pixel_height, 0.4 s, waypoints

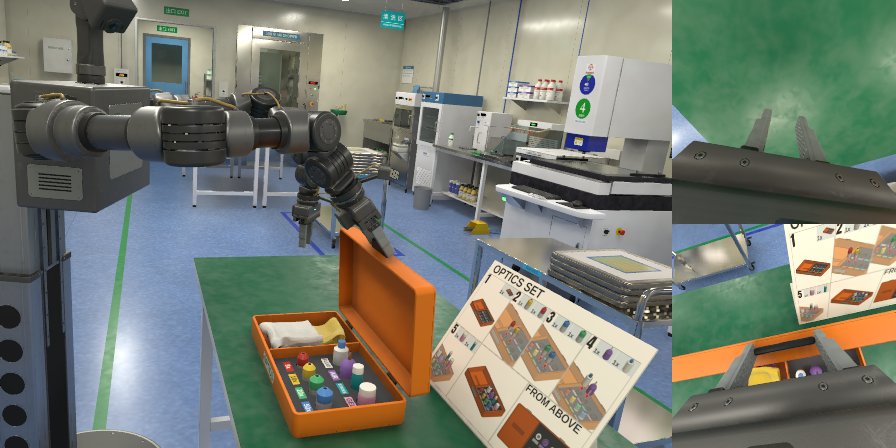R 120 314 1101, 58 79 19, 32 0 -95, 80. L -55 475 1623, 0 100 0, -32 0 -95, 35. Base. Camera 607, 2 25 97, 100 -9 0

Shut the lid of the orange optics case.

R360245289498500506497 L304241132 B500500500
